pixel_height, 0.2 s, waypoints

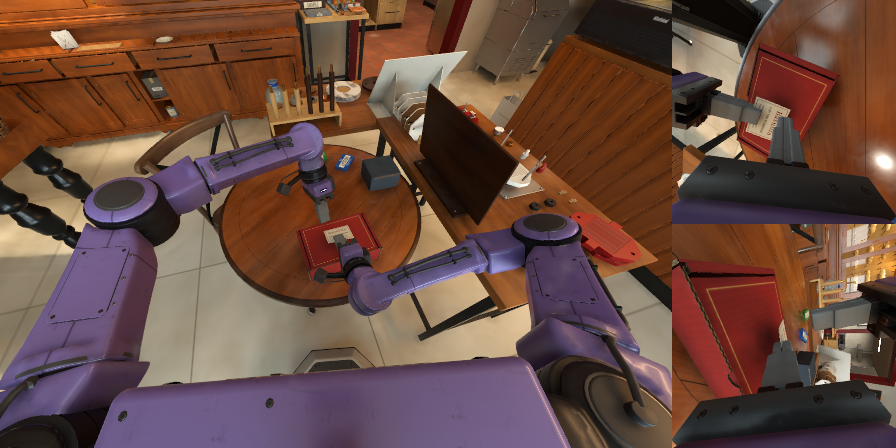R 9 546 328, -29 41 87, -13 -91 38, 0. L -34 510 382, 16 94 -30, -46 34 82, 0. Base. Head -4 55. Camera 659, 0 82 57, 100 0 0

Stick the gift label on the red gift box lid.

R338241099500499500499 L329222125 B500500500 E500500
